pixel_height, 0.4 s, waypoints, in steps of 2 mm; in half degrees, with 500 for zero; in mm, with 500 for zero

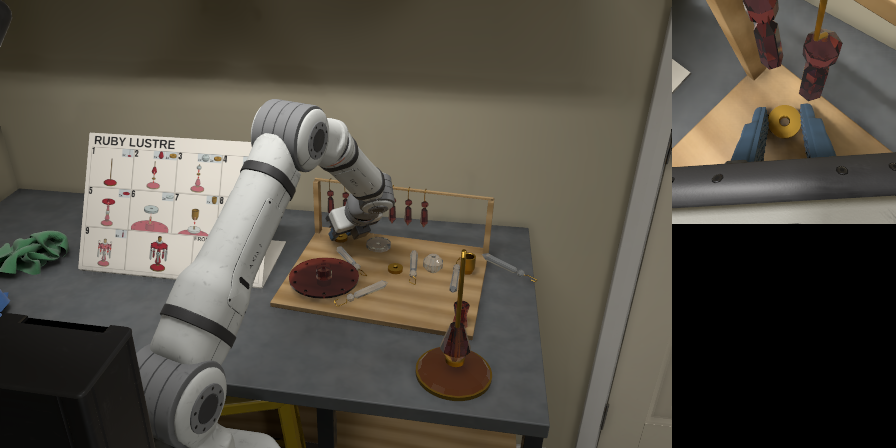R -3 756 1316, -32 74 59, 87 -1 49, 30. Camera 1607, -1 49 87, 100 2 0

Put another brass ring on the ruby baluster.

R340230427500500500470
